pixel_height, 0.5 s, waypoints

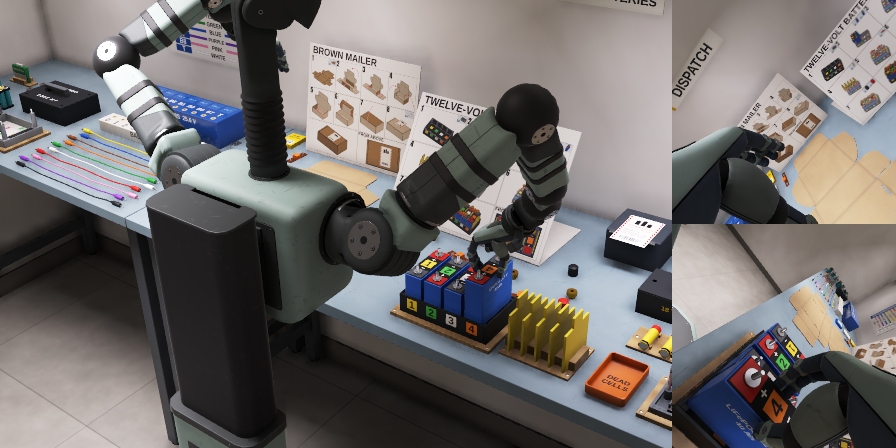R 238 949 1451, 2 100 2, -76 0 65, 34, tips 12 16 104, 20 62 105, 5 63 105, -8 37 47. L -183 687 1856, 0 100 0, -63 0 -77, 81, tips 13 10 103, 18 -89 104, 3 -89 105, -11 -90 102. Base. Camera 1087, -3 50 87, 100 6 0

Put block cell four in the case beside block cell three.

R488279112500499500485t503532489i499483495m500483494r500500500 L268074400500500500500 B500500500
